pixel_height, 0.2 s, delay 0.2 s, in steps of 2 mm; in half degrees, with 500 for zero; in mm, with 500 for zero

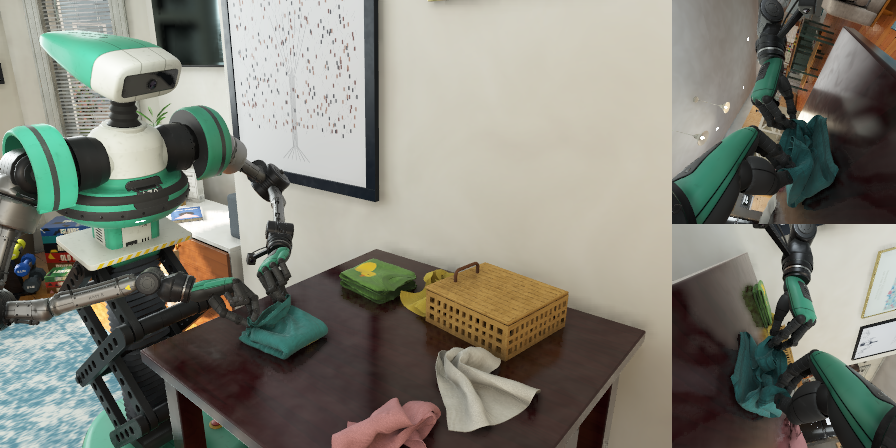R -205 553 1010, 64 70 -33, 72 -40 56, 0, tips 16 42 123, 23 55 125, 6 55 124, -10 43 56, -22 42 51. L -138 553 1097, 41 71 -57, 44 39 81, 0, tips 14 -39 126, 24 -50 125, 6 -51 126, -10 -43 56, -22 -42 51. Camera 1352, -1 32 95, 100 3 0

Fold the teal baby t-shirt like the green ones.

R248320398500500500500t501512495i499493497m499494497r500500500l501499501 L282301398500500500500t503478492i497511496m499510494r499500500l501501501
